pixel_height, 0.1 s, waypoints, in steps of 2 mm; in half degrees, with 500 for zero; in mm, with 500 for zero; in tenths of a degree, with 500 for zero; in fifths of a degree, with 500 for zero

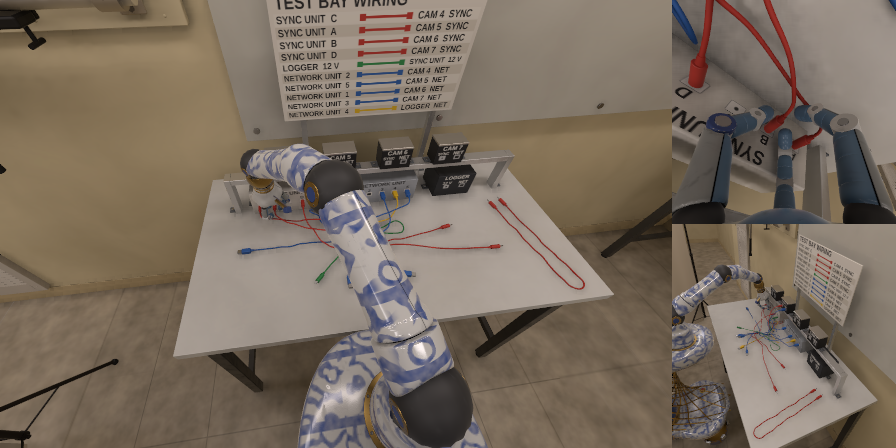R -211 673 633, -4 96 29, -95 6 -31, 26, tips 0 -22 147, 19 11 146, -16 11 146. Base. Head -8 50. Camera 1524, 0 77 64, 100 0 0

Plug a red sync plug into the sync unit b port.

R272207427499501500505t500501500i500500500m489502502 B500500500 E498500
